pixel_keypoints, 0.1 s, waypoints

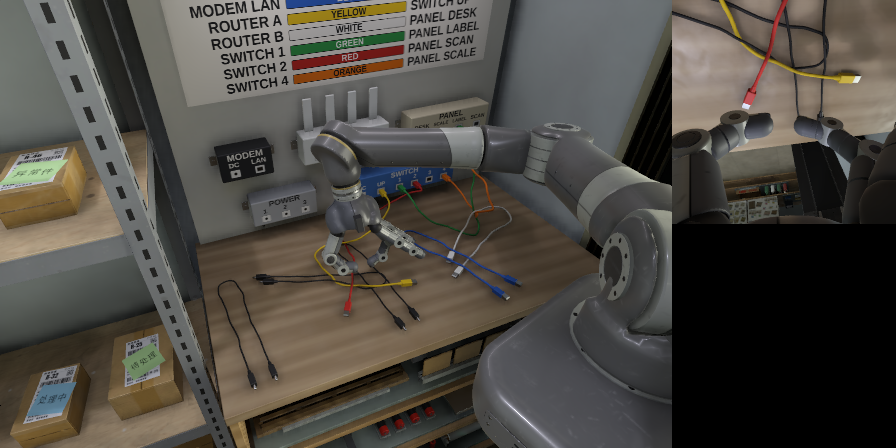R 61 95 912, 21 87 44, 95 -28 11, 20, tips 0 -23 158, 30 125 157, 0 20 160, -30 123 158. Base. Camera 711, -4 -81 -59

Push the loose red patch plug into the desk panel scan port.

R504524478501596488522596471t500500500i500500500m500500500r500502499 B500500500
